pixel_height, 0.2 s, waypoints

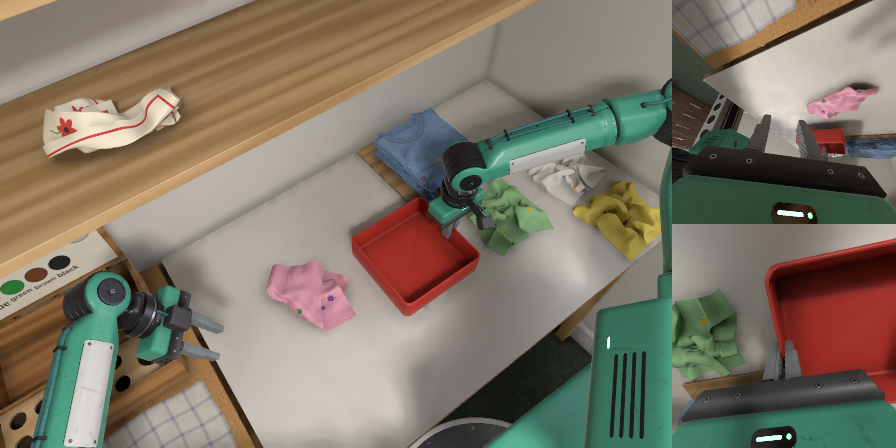R 193 859 582, 0 100 0, -83 0 -56, 5. L -263 758 299, 59 81 0, 0 0 100, 38. Base. Camera 938, -5 81 58, 100 7 0

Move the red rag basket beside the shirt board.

R447236053500501501495 L213340181 B500500500
